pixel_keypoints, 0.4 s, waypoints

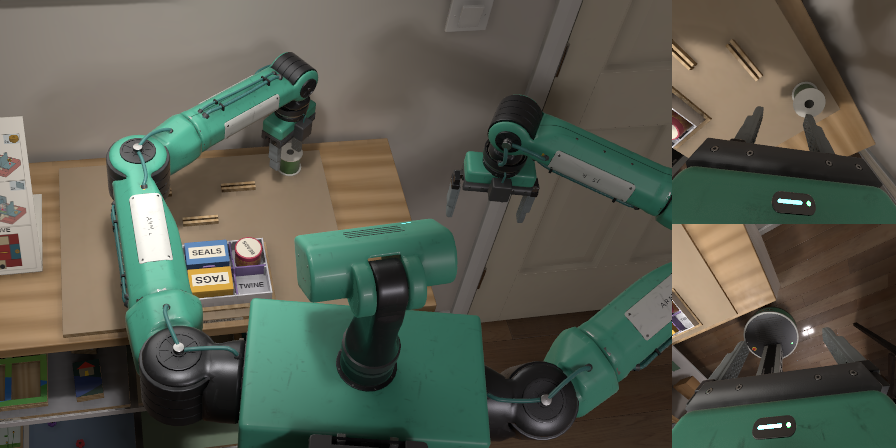R 252 -21 1679, -10 62 78, 99 8 6, 110. L -100 -140 1999, -10 64 77, 60 -58 56, 60. Base. Camera 1570, 10 -62 -78

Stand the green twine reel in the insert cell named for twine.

R664410500 L460316516469365515442394517 B500500500
